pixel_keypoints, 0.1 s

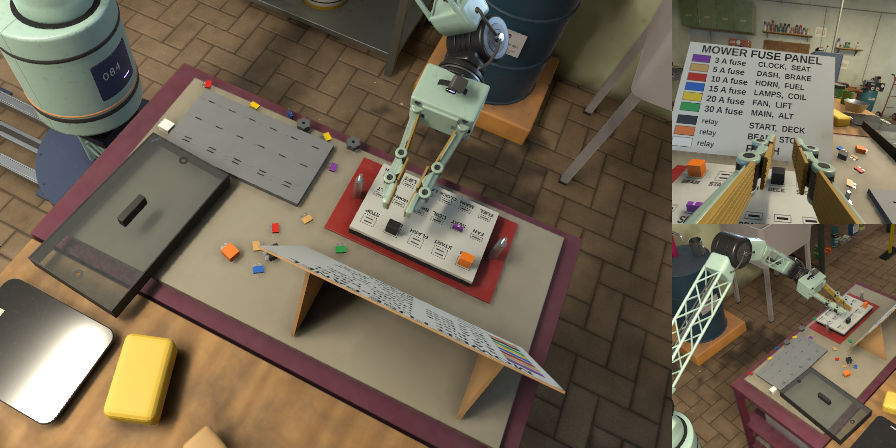R 113 -44 977, -44 87 -21, -89 -41 19, 29. Base. Camera 1800, 8 -49 -87

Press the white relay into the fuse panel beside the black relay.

R585353478566449481540433490 B500500500
